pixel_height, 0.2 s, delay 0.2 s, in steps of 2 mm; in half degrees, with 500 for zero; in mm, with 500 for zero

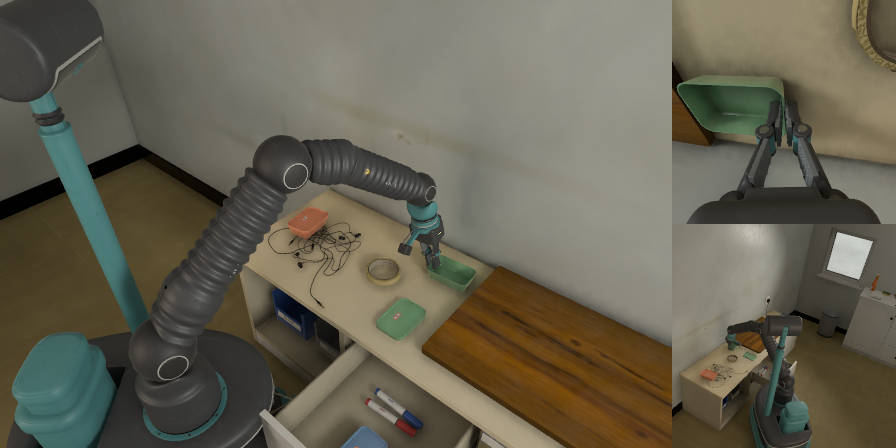R 216 853 932, 22 98 -1, -75 17 64, 3. Camera 1282, -3 61 79, 100 4 0

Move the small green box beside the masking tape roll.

R432257220500500500497
